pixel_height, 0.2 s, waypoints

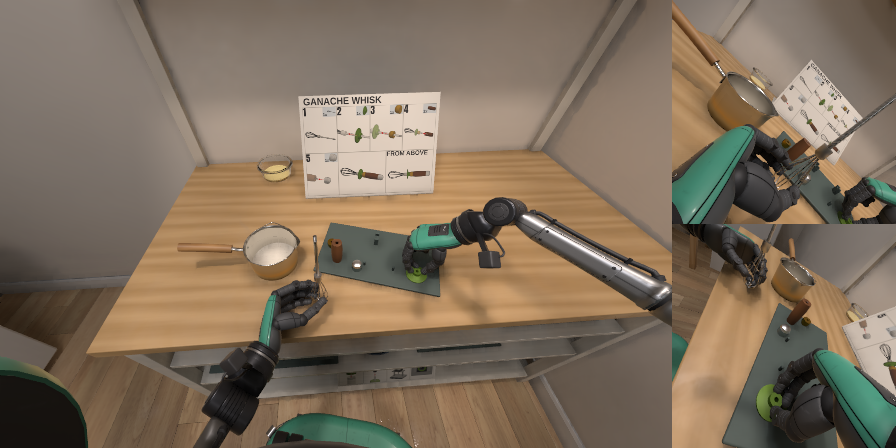R 185 491 327, -2 100 -6, -92 0 38, 8, tips 16 31 124, 24 59 125, 6 50 124, -10 41 58, -21 40 53. L -46 464 248, 86 12 49, 49 1 -87, 21, tips 16 -27 124, 21 -62 125, 4 -63 126, -12 -58 121, -28 -59 109. Base. Head 9 41. Camera 521, -1 72 69, 100 1 0

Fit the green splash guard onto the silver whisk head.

R417265040500500501492t500507498i499494499m499497499r500500499l500501499 L316293057500500500485t501474491i499514494m501510495r501505498l500499500 B500499500 E497500
